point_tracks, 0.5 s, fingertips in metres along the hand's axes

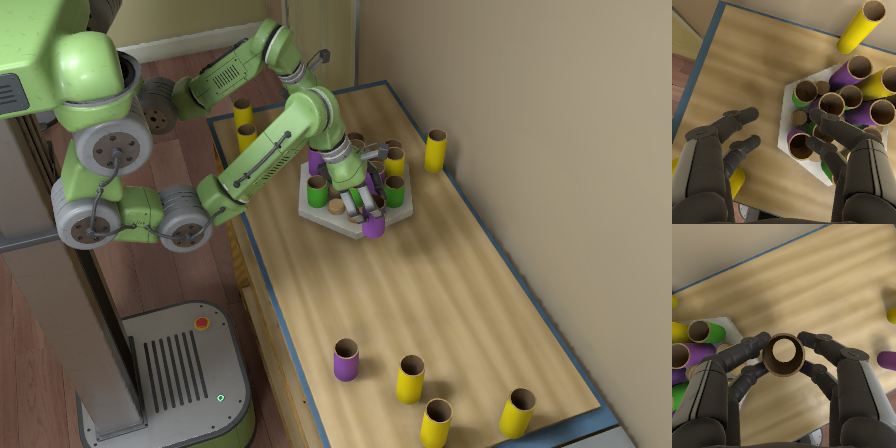R 73 -35 1362, 46 64 62, -8 72 -68, 28, tips 19 -22 146, 18 23 146, -18 22 146, -18 -23 146. L -35 -254 1576, 36 41 84, 58 60 -54, 56, tips 19 36 146, 18 -36 146, -18 -36 146, -18 36 146. Base. Camera 1165, 0 -68 -74
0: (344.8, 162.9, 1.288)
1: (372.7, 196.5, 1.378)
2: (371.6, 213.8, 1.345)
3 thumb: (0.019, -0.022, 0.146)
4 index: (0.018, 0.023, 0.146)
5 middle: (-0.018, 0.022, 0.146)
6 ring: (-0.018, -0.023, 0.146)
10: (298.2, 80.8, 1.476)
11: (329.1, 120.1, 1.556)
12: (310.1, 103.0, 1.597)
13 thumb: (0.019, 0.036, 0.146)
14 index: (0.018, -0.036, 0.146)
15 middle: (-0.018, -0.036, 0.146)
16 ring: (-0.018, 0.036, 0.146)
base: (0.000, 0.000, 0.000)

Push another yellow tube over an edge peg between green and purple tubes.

0: (331.6, 131.3, 1.329)
1: (355.7, 163.6, 1.426)
2: (359.6, 174.3, 1.403)
3 thumb: (0.019, -0.012, 0.143)
4 index: (0.018, 0.009, 0.142)
5 middle: (-0.018, 0.009, 0.141)
6 ring: (-0.018, -0.009, 0.142)
10: (263.2, 68.0, 1.499)
11: (294.3, 100.6, 1.594)
12: (268.0, 89.1, 1.623)
13 thumb: (0.019, 0.036, 0.147)
14 index: (0.018, -0.037, 0.146)
15 middle: (-0.018, -0.036, 0.147)
